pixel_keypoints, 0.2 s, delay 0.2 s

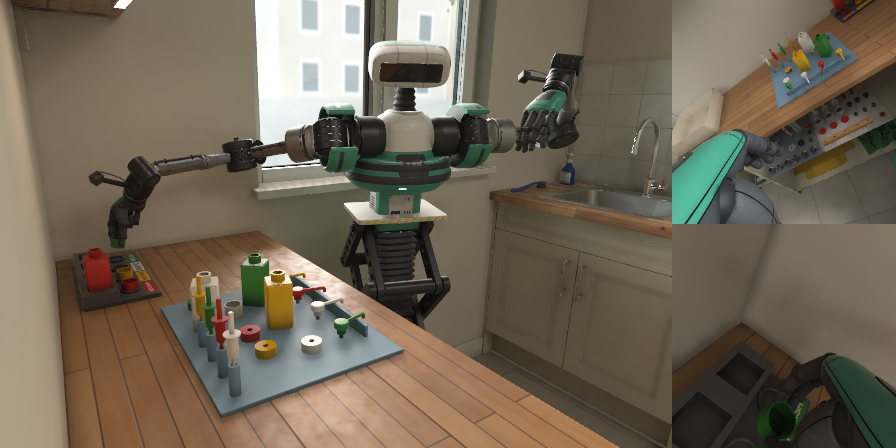R -579 40 1207, -16 98 15, -64 -22 74, 30, tips 15 24 124, 24 69 125, 6 68 125, -10 43 56, -22 42 51. L 491 -197 1131, -1 97 26, 75 -17 64, 96, tips 15 12 123, 21 -106 124, 4 -106 125, -13 -107 122, -28 -104 102. Base. Camera 438, 0 -97 -26

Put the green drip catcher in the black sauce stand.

R283467537280533541278528533t501513497i500494499m499495499r500500500l500500500 L700307500 B500500500
